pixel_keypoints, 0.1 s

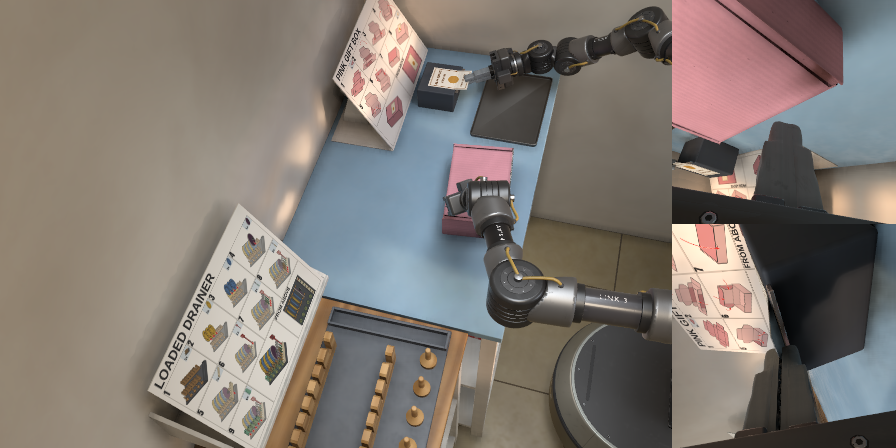R 387 -421 1984, -95 26 19, 31 58 76, 0. L 305 -61 1688, -8 -3 100, -94 32 -7, 0. Base. Camera 2382, -13 -55 -83

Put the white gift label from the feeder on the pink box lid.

R671260495630278497631282494 L635461500615465500626459500 B500500500
